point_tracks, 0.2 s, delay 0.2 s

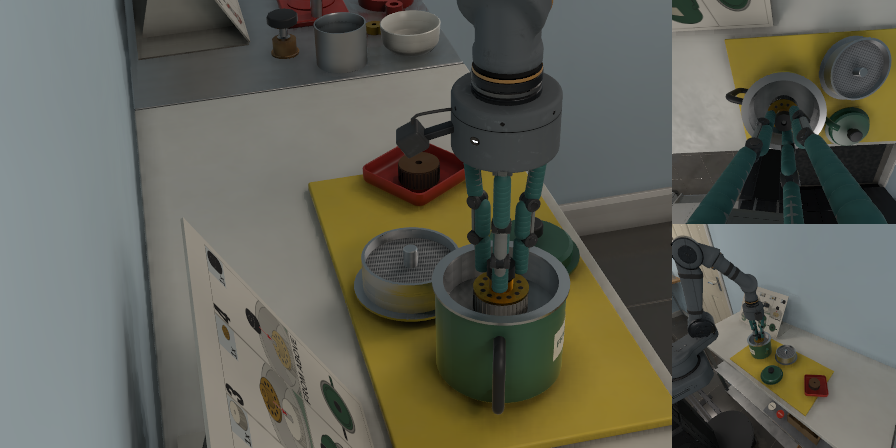R 165 42 1120, 6 82 56, -77 -32 55, 26. Base. Camera 815, -6 -83 -56
0: (503.2, 162.0, 1.052)
1: (520.0, 272.7, 1.107)
2: (480.5, 256.7, 1.133)
base: (0.000, 0.000, 0.000)

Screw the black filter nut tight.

0: (505.4, 162.6, 1.053)
1: (511.0, 274.6, 1.107)
2: (493.2, 255.7, 1.134)
